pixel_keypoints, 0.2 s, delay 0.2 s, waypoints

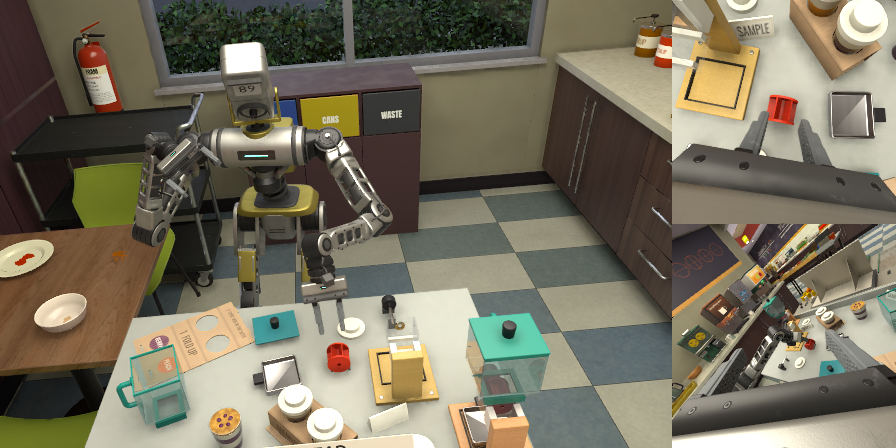R -356 -124 1360, 70 49 -52, -66 72 -21, 110. L -10 258 1300, 18 98 6, -98 17 5, 42. Base. Camera 1043, -6 -83 -56

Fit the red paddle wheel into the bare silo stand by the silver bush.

R340399500 L487585501484658501508652501 B500500500
